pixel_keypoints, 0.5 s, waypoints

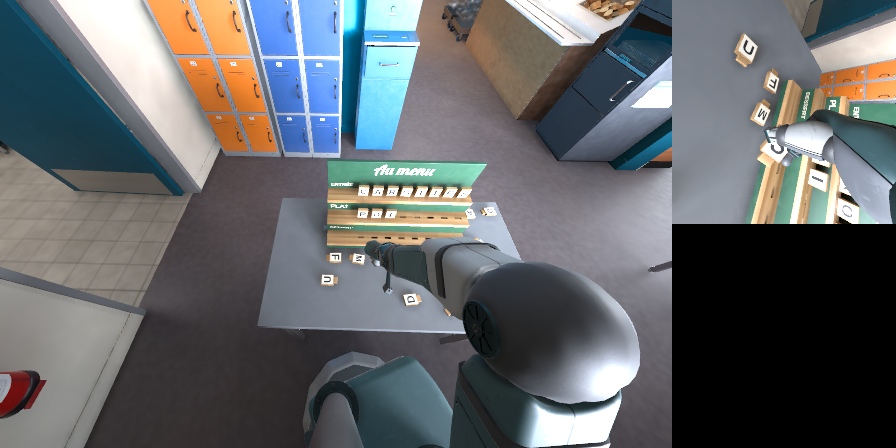R 164 106 770, 51 25 83, -73 -39 56, 0, tips 53 64 109, 21 42 64, 4 53 120. Base. Head 70 58. Camera 828, 0 -54 -84

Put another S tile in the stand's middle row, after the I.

R559504497562519514560512509t494504499i500500500m500499500 B500500500 E500500
